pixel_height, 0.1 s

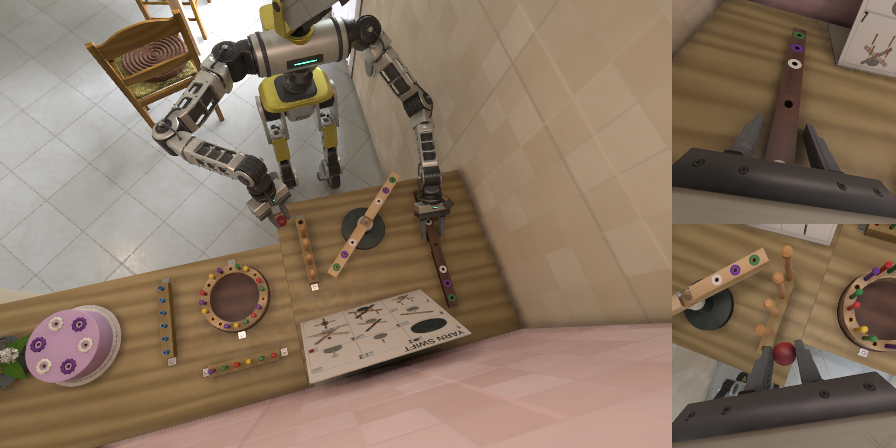R -111 909 328, 27 92 -27, -70 0 -71, 30. L 403 1076 344, 16 63 -76, -98 0 -20, 56. Base. Camera 1094, 5 94 33, 100 -6 0

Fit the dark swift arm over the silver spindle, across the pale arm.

R281219185500500500490 L431233018500500500460 B500500500
